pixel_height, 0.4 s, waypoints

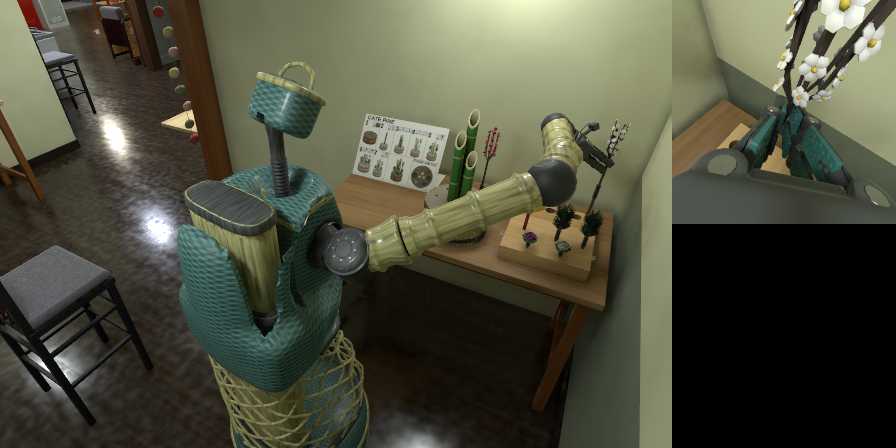R 894 731 1293, 81 57 -14, -17 0 -98, 7. Base. Camera 1020, -2 59 80, 100 3 0

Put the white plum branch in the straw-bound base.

R580131385500501500493 B500500500
